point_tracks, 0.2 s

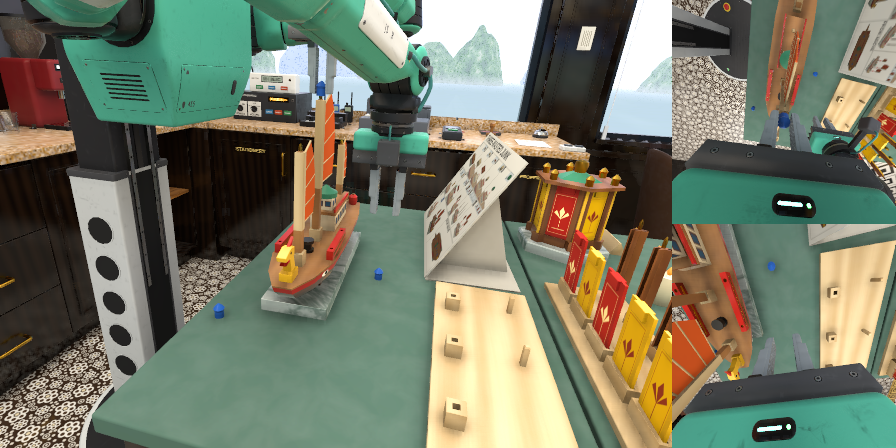R 81 -29 634, -4 93 37, 97 12 -20, 26. L -25 -241 677, -5 94 34, 98 12 -18, 17. Base. Camera 1200, 4 -93 -36
0: (391.0, 131.4, 0.590)
1: (370.5, 203.9, 0.639)
2: (398.1, 207.0, 0.630)
10: (323.3, 8.9, 0.637)
11: (330.9, 86.3, 0.674)
12: (310.5, 85.3, 0.681)
base: (0.000, 0.000, 0.000)

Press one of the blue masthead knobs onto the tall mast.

0: (391.1, 131.4, 0.590)
1: (370.5, 204.0, 0.638)
2: (398.2, 207.1, 0.629)
10: (323.5, 8.9, 0.637)
11: (326.5, 86.1, 0.675)
12: (315.3, 85.5, 0.679)
